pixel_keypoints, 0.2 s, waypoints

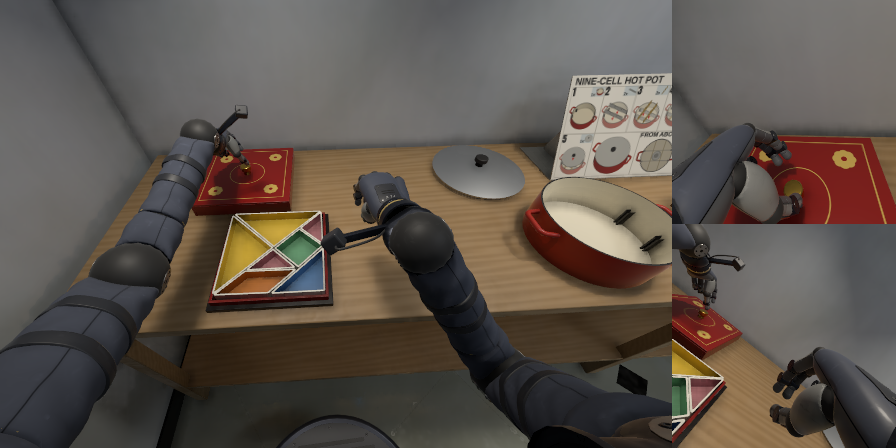R 55 -32 533, -8 23 97, -14 -97 22, 13, tips 15 33 125, 24 61 125, 6 61 125, -10 40 66, -22 39 60. L -276 -201 790, 28 33 90, 55 72 -43, 43, tips 14 -18 124, 24 -76 126, 6 -76 126, -10 -41 66, -21 -39 60. Base. Camera 559, 0 -67 -74

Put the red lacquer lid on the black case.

R570423515551474511548446513i500499500m500500500r500500500l500500500 L377356499408404501401387496t500500500i500500500m500500500r500500500l500500500 B500500500
